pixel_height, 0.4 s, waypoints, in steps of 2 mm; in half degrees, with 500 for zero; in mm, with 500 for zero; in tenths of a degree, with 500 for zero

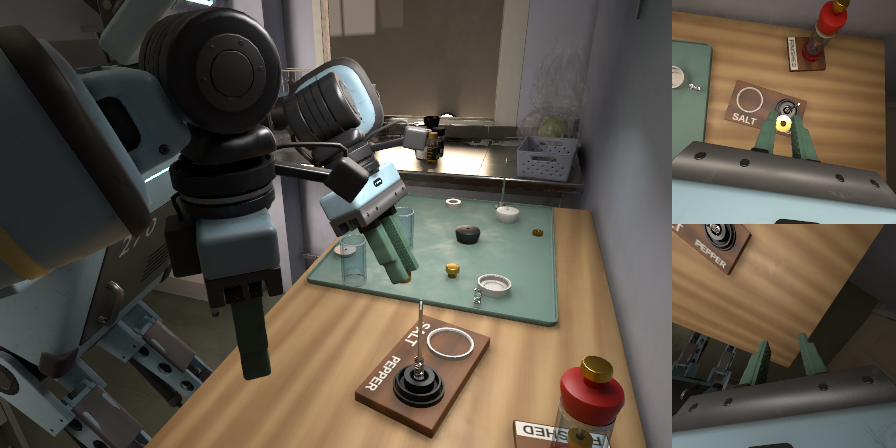R -80 231 291, 0 100 0, 29 0 -96, 39. L 66 274 476, 42 87 -26, -53 0 -85, 20. Base. Camera 1272, -2 41 91, 100 5 0

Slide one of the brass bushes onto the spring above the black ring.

R251340521500500500500 L404270502500501499494 B500500500
